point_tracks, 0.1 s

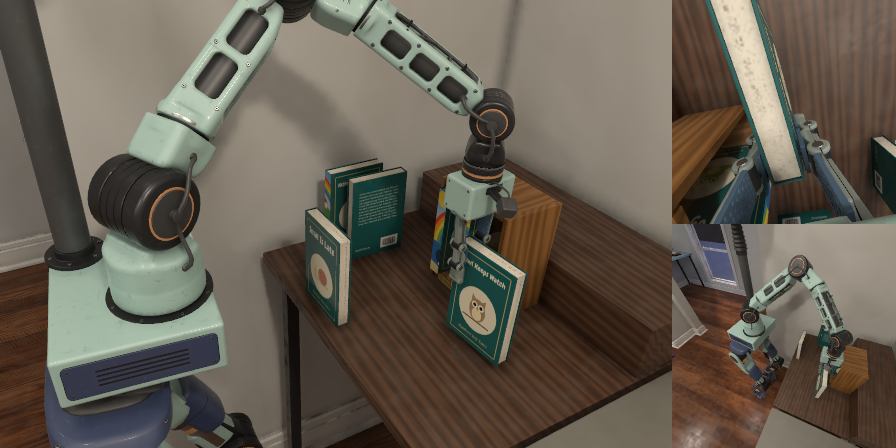R 226 75 1034, -2 85 53, -84 27 -47, 25. Base. Camera 752, 2 -85 -53
0: (475.0, 206.8, 0.970)
1: (474.2, 262.3, 1.044)
2: (455.1, 270.2, 1.023)
base: (0.000, 0.000, 0.000)

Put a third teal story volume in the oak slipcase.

0: (455.2, 199.7, 0.973)
1: (450.2, 257.2, 1.043)
2: (443.1, 262.1, 1.030)
